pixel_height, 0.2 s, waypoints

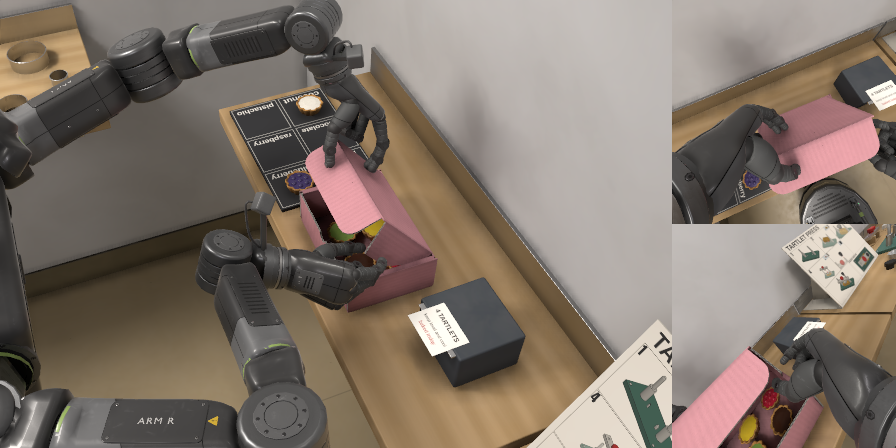R 54 864 731, 62 39 68, 74 0 -68, 14, tips 15 27 124, 15 67 125, 7 44 71, -10 40 62, -21 39 56. L 28 814 885, -21 85 -48, -86 -40 -33, 60, tips 15 -11 124, 23 -84 125, 7 -86 125, -10 -41 62, -21 -40 56. Base. Camera 985, 0 74 68, 100 -1 0

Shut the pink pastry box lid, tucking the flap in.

R354268121499499501501t500500500i500500500m500500502r500500501l500500501 L348163166502500495482t500493500i500502500m499505500r500500500l500500501 B500500500
